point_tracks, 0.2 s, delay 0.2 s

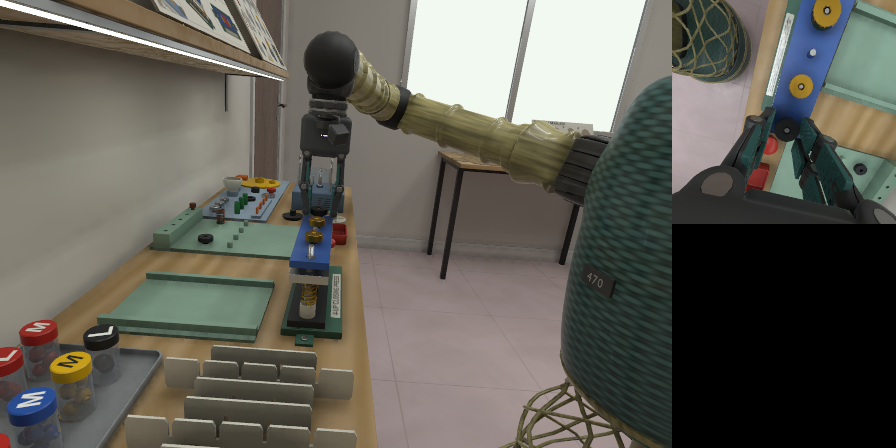R -26 -38 706, -9 95 30, -100 -9 -1, 33. Base. Camera 315, 7 -95 -30
0: (325.3, 131.6, 0.670)
1: (335.1, 202.8, 0.706)
2: (304.6, 200.2, 0.706)
base: (0.000, 0.000, 0.000)

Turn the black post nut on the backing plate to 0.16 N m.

0: (319.5, 130.3, 0.675)
1: (329.5, 200.9, 0.712)
2: (300.6, 198.7, 0.711)
